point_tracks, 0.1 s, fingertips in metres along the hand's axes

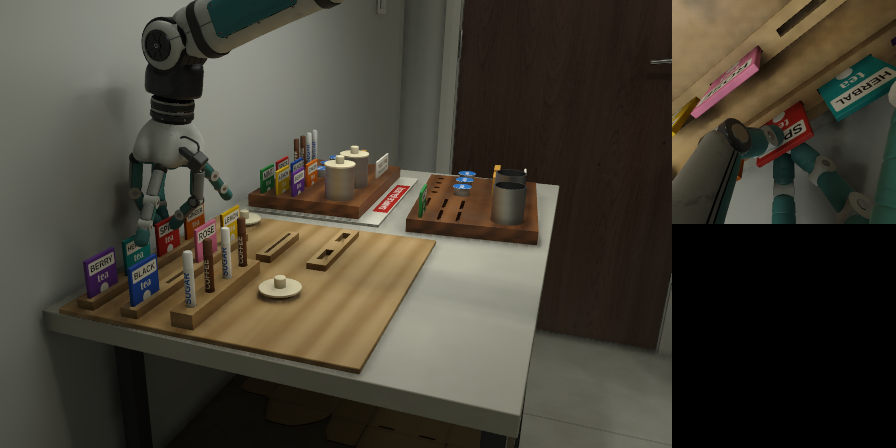R -252 -10 941, -15 92 37, -93 -26 27, 12, tips 0 -14 147, 112 -36 130, 8 11 147, -8 11 147, -113 -36 129. Base. Camera 1174, 1 -95 -33
0: (169.9, 138.2, 0.898)
1: (174.8, 219.1, 0.937)
2: (156.5, 213.7, 0.946)
3 thumb: (0.000, -0.014, 0.147)
4 index: (0.112, -0.036, 0.130)
5 middle: (0.008, 0.011, 0.147)
6 ring: (-0.008, 0.011, 0.147)
7 little: (-0.113, -0.036, 0.129)
base: (0.000, 0.000, 0.000)

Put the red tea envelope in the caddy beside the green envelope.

0: (170.2, 139.6, 0.898)
1: (171.5, 219.3, 0.939)
2: (160.0, 215.9, 0.944)
3 thumb: (0.000, -0.009, 0.147)
4 index: (0.113, -0.036, 0.129)
5 middle: (0.004, 0.007, 0.147)
6 ring: (-0.004, 0.006, 0.147)
